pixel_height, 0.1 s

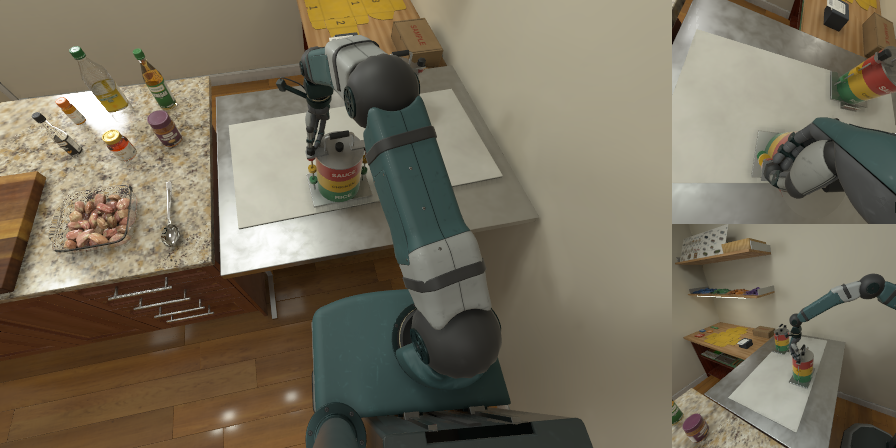R -71 695 627, -23 80 -55, 30 60 74, 10, tips 16 37 123, 23 61 125, 7 62 126. Base. Head -4 62. Camera 934, 0 89 47, 100 0 0

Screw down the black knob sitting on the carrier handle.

R312143242499525500503t500495500i500501499m500500499 B500500500
